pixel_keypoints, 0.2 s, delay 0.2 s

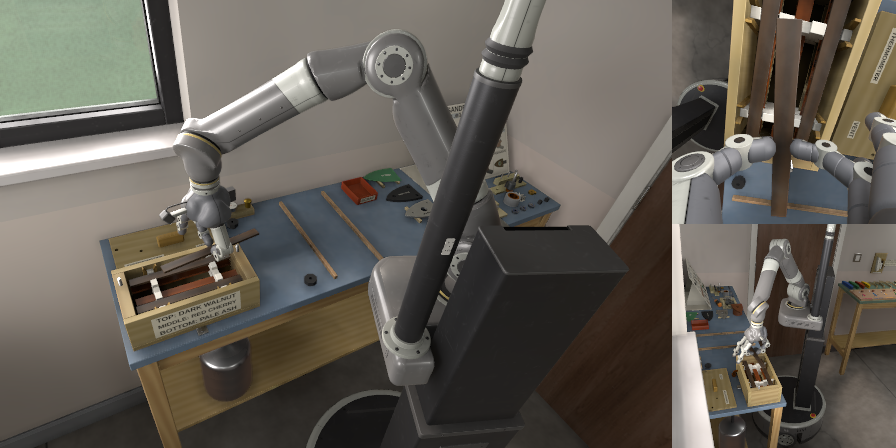R -292 57 1001, -11 76 64, -63 -55 55, 14, tips 0 -21 158, 30 101 174, 0 17 160, -30 100 174. Base. Camera 866, 11 -77 -63

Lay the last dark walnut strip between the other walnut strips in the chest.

R342498479351561484348552478t500503499i500501500m500495498r500500500 B500500500
